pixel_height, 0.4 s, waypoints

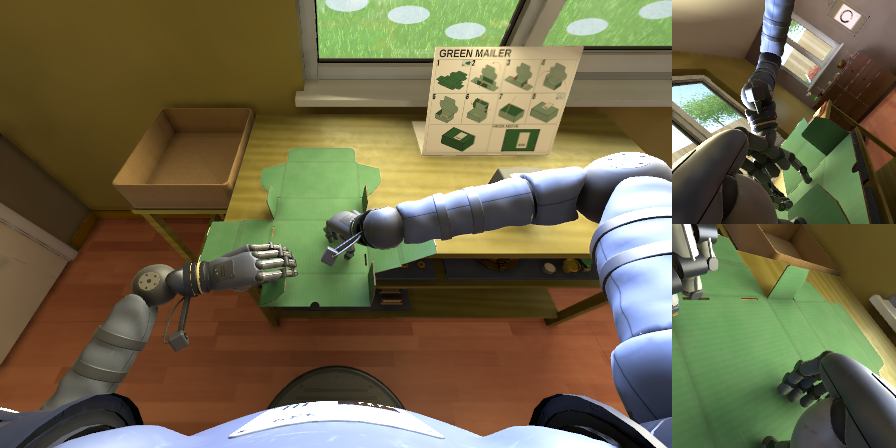R 10 568 339, -1 100 0, -56 -1 83, 45, tips 15 18 124, 21 79 126, 4 78 125, -12 80 122, -27 82 109. L -115 520 241, 63 70 34, -75 67 0, 50, tips 14 -14 125, 21 -80 125, 4 -80 125, -12 -80 122, -28 -82 109. Base. Head 0 54. Camera 585, 0 81 58, 100 0 0

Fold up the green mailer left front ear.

R340249007499500499504t501497500i500501500m500501500r500500500l500500500 L292280036499502503498t502498499i500500500m499501501r500500500l500500500
